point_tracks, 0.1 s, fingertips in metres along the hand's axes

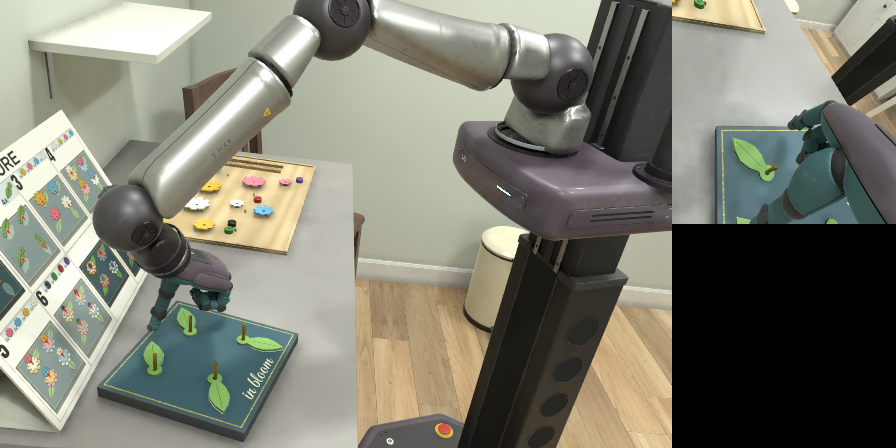R -213 127 865, -23 81 54, 73 -22 65, 71, tips 15 -12 123, 15 106 124, 6 44 74, -10 40 66, -21 39 59. Base. Camera 1429, 11 -87 -48
0: (199.4, 245.1, 0.800)
1: (161.9, 319.5, 0.835)
2: (217.0, 299.8, 0.894)
3 thumb: (0.015, -0.012, 0.123)
4 index: (0.015, 0.106, 0.124)
5 middle: (0.006, 0.044, 0.074)
6 ring: (-0.010, 0.040, 0.066)
7 little: (-0.021, 0.039, 0.059)
base: (0.000, 0.000, 0.000)

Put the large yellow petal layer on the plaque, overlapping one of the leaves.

0: (200.4, 233.5, 0.803)
1: (168.3, 307.0, 0.842)
2: (212.7, 290.4, 0.893)
3 thumb: (0.015, 0.000, 0.124)
4 index: (0.015, 0.095, 0.125)
5 middle: (0.006, 0.043, 0.073)
